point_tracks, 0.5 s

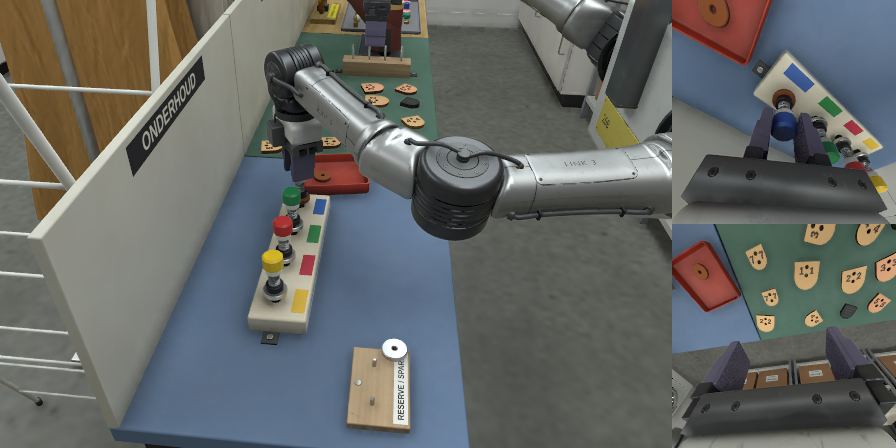R 82 -394 1116, -1 79 61, 10 -60 79, 94. L -64 -97 943, -1 79 61, 41 56 -72, 29. Camera 608, 1 -79 -61
0: (378.8, -33.0, 1.042)
1: (373.9, 39.8, 1.071)
2: (376.5, 21.6, 1.161)
10: (295.2, 102.3, 0.870)
11: (303.0, 173.6, 0.926)
12: (292.7, 160.1, 0.961)

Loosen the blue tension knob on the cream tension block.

0: (378.7, -33.0, 1.043)
1: (373.8, 39.8, 1.071)
2: (376.5, 21.6, 1.161)
10: (295.1, 100.6, 0.868)
11: (303.5, 165.4, 0.941)
12: (291.9, 165.0, 0.942)
